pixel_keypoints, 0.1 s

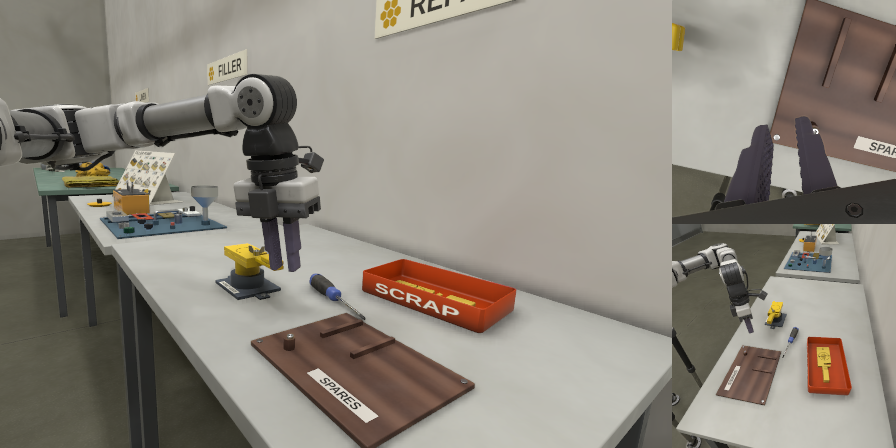R -75 54 570, 8 96 28, 92 4 -40, 20. Base. Camera 285, 4 -98 -19

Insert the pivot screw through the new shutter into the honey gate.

R446452467438576456464579464 B500500500
